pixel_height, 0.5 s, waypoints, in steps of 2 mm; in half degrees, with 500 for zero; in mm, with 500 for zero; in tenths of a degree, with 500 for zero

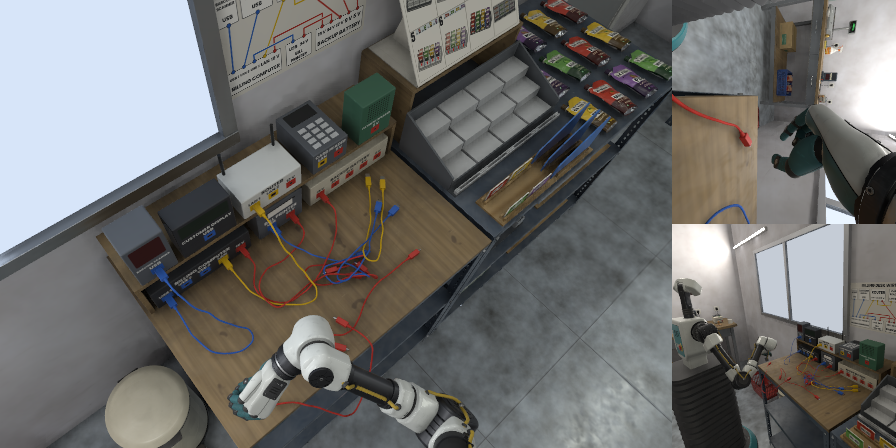R -147 1052 205, -69 71 15, -22 0 -98, 14, tips 15 27 124, 15 67 126, 6 44 74, -10 40 66, -21 39 59. Base. Camera 1967, 4 86 51, 100 -5 0

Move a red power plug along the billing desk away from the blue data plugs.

R243403422501507500499t500499500i499500500m500500499r500500499l500500500 B500500500
